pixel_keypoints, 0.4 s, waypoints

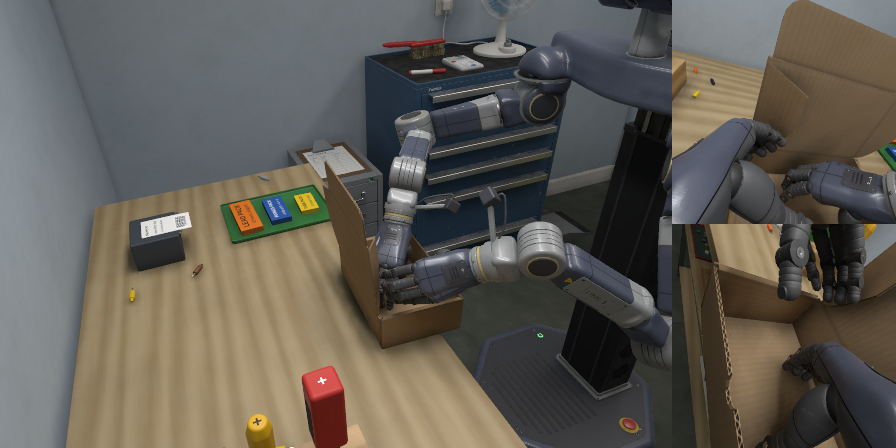R 124 133 1006, 5 84 54, -41 51 -76, 89, tips 15 -5 125, 21 98 125, 4 100 125, -13 99 122, -28 100 105. L 135 83 882, -35 11 93, 88 -30 37, 88, tips 15 5 124, 21 -97 126, 4 -99 125, -12 -99 122, -27 -96 107. Base. Camera 1480, -6 -84 -54

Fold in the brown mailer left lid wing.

R558530503567572507549625505t500500500i500501500m500504501r500500500l500500500 L639589448629573454576598465t500500500i500498500m500500501r500500500l499496498 B500500500
